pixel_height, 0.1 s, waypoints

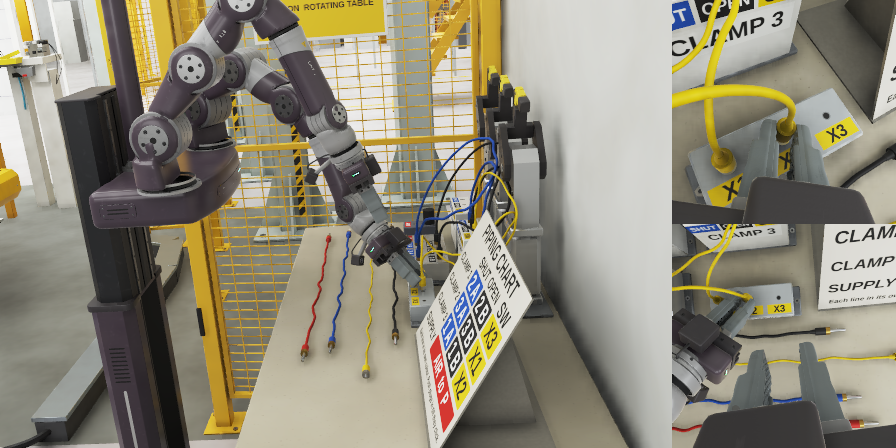R 51 447 1404, 40 92 2, 4 0 -100, 25. L 128 628 1476, 59 65 -49, -64 0 -77, 14. Base. Camera 702, -3 31 95, 100 8 0

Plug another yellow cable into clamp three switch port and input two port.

R379212255 L416281064501500501486 B500500500
